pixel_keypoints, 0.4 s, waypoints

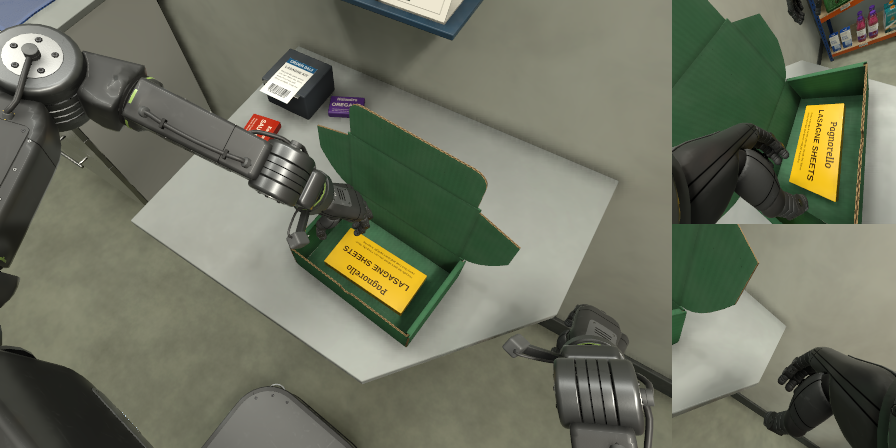R 324 161 602, 11 41 90, 63 -73 26, 35, tips 12 16 105, 17 63 105, 3 63 105, -10 64 102, -23 65 91. L 9 13 716, -10 47 88, -97 16 -20, 46, tips 13 -8 104, 17 -67 105, 3 -67 105, -10 -67 102, -22 -67 94. Base. Camera 751, -8 -46 -89

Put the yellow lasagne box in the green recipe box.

R765641500716693499737643501t500500500m500500500r500499500l500500500 L495441511468491518502498507t500493500i500502500m500502500r500500500l500498498 B500500500
